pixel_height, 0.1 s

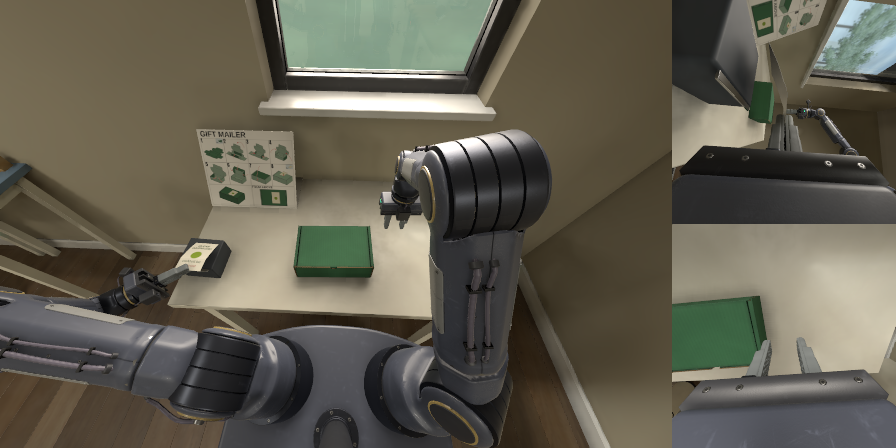R 179 571 412, 1 100 0, 100 -1 -1, 36. L -436 616 284, 84 0 55, 0 -100 1, 0. Base. Head 3 54. Camera 750, 0 81 59, 100 0 0

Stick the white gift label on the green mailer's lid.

R393223179 L203263150498499500499 B500500500 E500500
